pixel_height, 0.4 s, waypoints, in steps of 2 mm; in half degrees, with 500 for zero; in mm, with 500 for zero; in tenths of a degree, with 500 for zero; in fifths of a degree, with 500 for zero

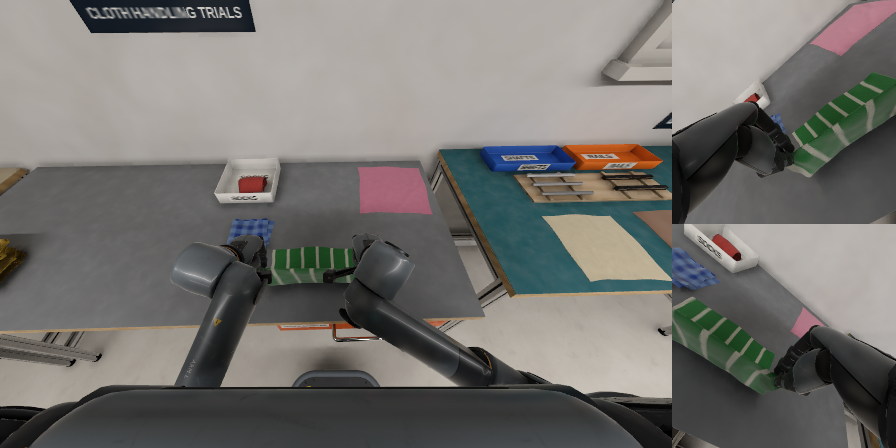R 60 510 268, 0 100 1, 0 -1 100, 0, tips 17 40 124, 24 54 126, 6 54 126, -13 48 120. L -193 515 269, -1 100 2, 1 2 -100, 0, tips 16 -37 123, 24 -51 125, 6 -52 124, -13 -48 121. Base. Head 0 52. Camera 1460, 0 79 62, 100 0 0

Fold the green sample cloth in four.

R359280464496500499500t502521492i499487495m500493496r500500500 L259279461495500500500t503482493i499512495m500504498r500500500 B500500500 E500500
